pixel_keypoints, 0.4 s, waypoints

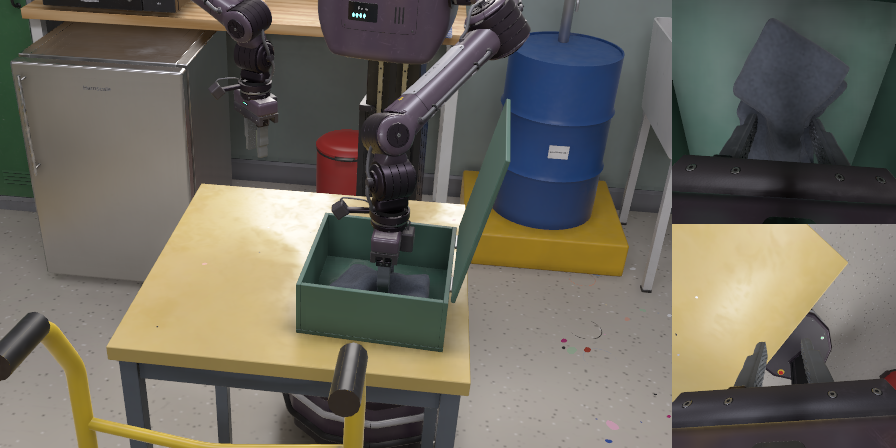R -172 -166 1786, -2 87 49, -56 -42 72, 39. L 89 105 1484, -2 87 50, 18 -48 86, 61. Base. Camera 862, 3 -87 -50

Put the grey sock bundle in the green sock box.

L552494501551563501545599501
